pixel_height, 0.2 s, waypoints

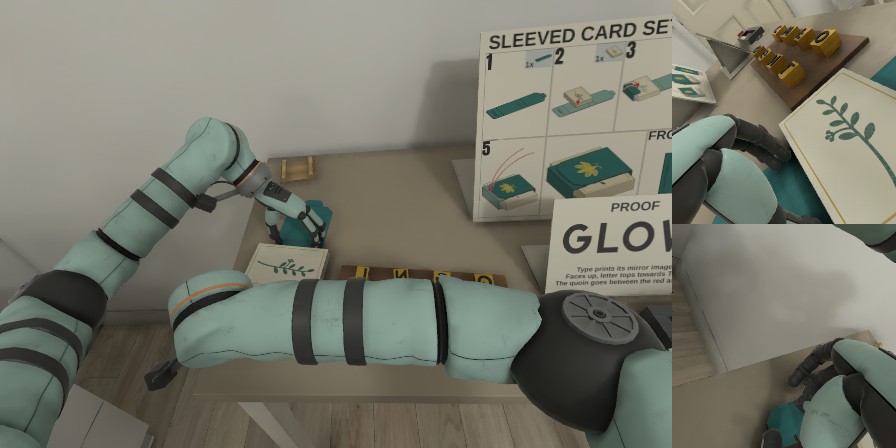R -189 438 241, -1 100 2, -41 -2 91, 26, tips 11 13 90, 13 67 91, 5 36 62. L -114 425 391, 1 99 -12, -98 3 19, 55, tips 11 -6 104, 18 -73 105, 3 -73 105. Base. Head 22 30. Camera 439, -7 70 71, 99 10 0

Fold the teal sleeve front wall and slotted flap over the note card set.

R240326000500500500499t498501499i500500500m500500501 L296244005499500501499t502498501i500500500m500500501 B500500500
